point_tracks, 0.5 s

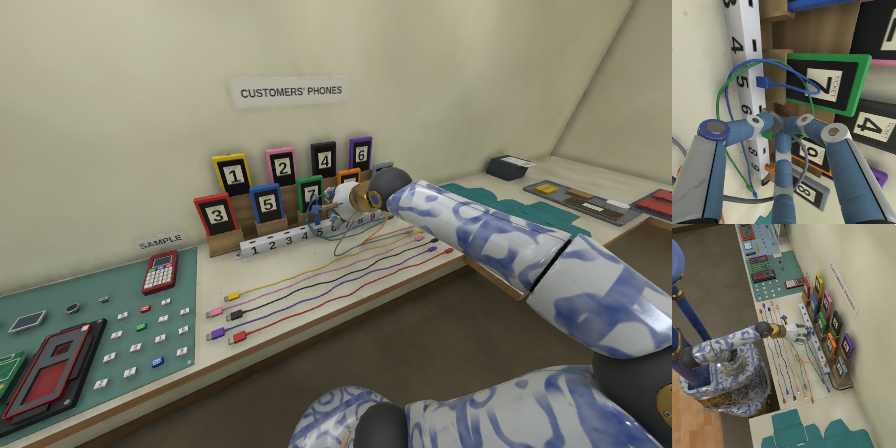R -4 -48 608, -38 3 93, 23 -97 13, 10, tips 0 -22 145, 9 3 144, -8 4 145. Base. Head -26 35. Camera 417, 0 -82 -57
0: (353.8, 199.3, 0.497)
1: (332.4, 210.5, 0.606)
2: (335.0, 199.8, 0.610)
3: (0.000, -0.022, 0.145)
4: (0.009, 0.003, 0.144)
5: (-0.008, 0.004, 0.145)
base: (0.000, 0.000, 0.000)
head: (-0.456, 0.607)

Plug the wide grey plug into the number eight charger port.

0: (381.2, 200.7, 0.573)
1: (358.2, 203.3, 0.683)
2: (357.3, 196.8, 0.680)
3: (0.000, -0.011, 0.140)
4: (-0.006, -0.004, 0.135)
5: (0.007, -0.004, 0.134)
